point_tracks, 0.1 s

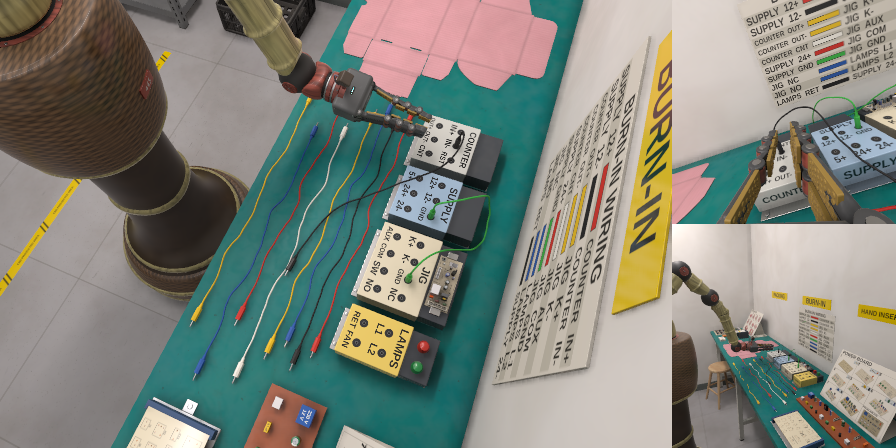R 172 -210 909, 92 40 -7, -40 91 -6, 19. Base. Camera 895, -5 -39 -92
0: (364.8, 99.8, 0.918)
1: (421.9, 113.2, 0.911)
2: (414.5, 130.2, 0.908)
base: (0.000, 0.000, 0.000)

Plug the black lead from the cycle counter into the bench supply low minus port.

0: (353.8, 103.1, 0.890)
1: (411.0, 121.8, 0.888)
2: (401.6, 139.1, 0.900)
